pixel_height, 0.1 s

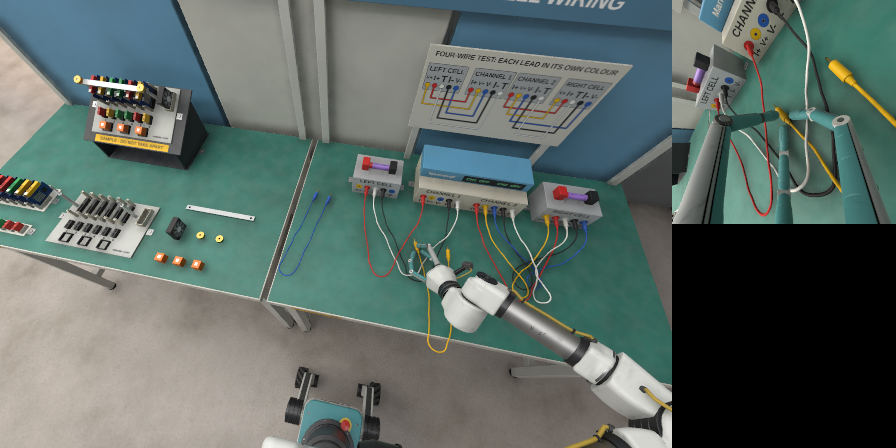R 270 870 374, -12 59 80, 10 81 -58, 19, tips 0 -15 200, 14 8 200, -14 8 200. Base. Camera 887, 0 88 48, 100 1 0

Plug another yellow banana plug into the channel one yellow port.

R417250012500500500501i501500500m500500500 B500500500
